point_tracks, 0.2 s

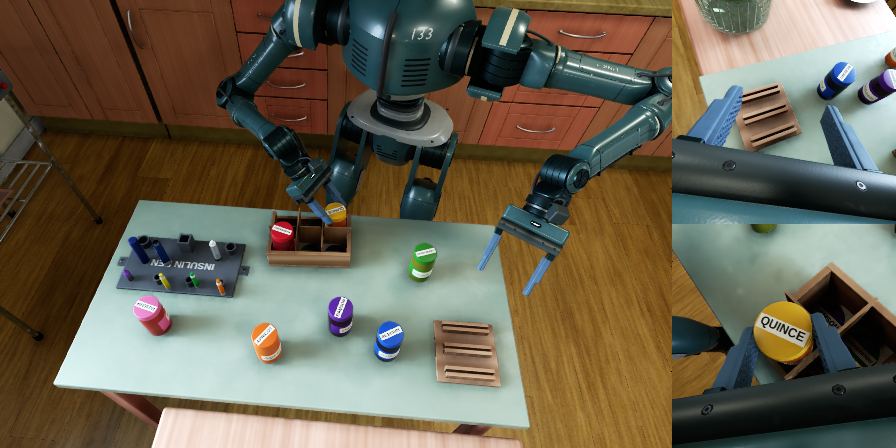R -5 -31 1040, 59 73 35, -53 67 -51, 51. L 308 96 783, -45 88 13, -82 -47 34, 76. Base. Camera 909, 1 -60 -80
0: (302.7, 172.3, 0.999)
1: (340.8, 200.9, 1.059)
2: (325.2, 220.2, 1.022)
10: (537.8, 217.2, 0.767)
11: (479.4, 262.3, 0.799)
12: (529.7, 289.2, 0.766)
base: (0.000, 0.000, 0.000)

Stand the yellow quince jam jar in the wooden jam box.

0: (302.8, 172.8, 1.000)
1: (341.8, 200.1, 1.063)
2: (324.1, 222.1, 1.021)
10: (537.8, 217.3, 0.767)
11: (479.4, 262.4, 0.799)
12: (529.7, 289.3, 0.766)
